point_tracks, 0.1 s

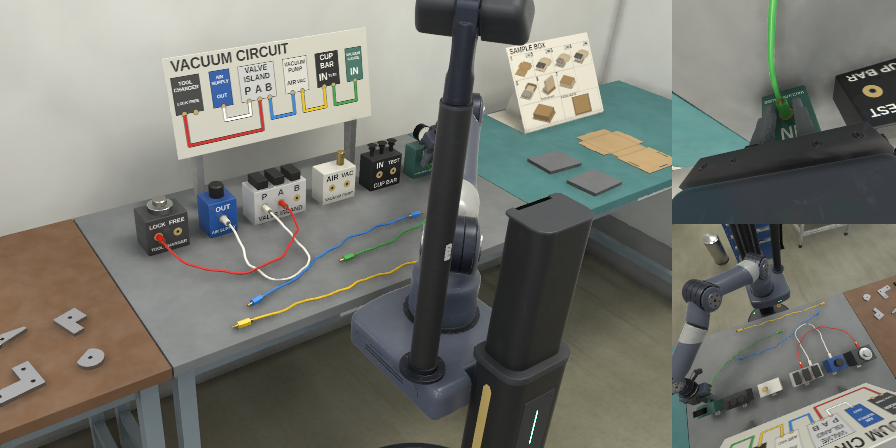R 279 -188 2167, -27 60 75, -83 26 -50, 27. Base. Camera 1867, 4 -86 -52
0: (442.9, 132.6, 2.076)
1: (433.7, 158.7, 2.178)
2: (421.8, 162.0, 2.155)
base: (0.000, 0.000, 0.000)

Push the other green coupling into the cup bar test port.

0: (445.3, 128.9, 2.061)
1: (435.9, 155.4, 2.163)
2: (423.9, 158.7, 2.140)
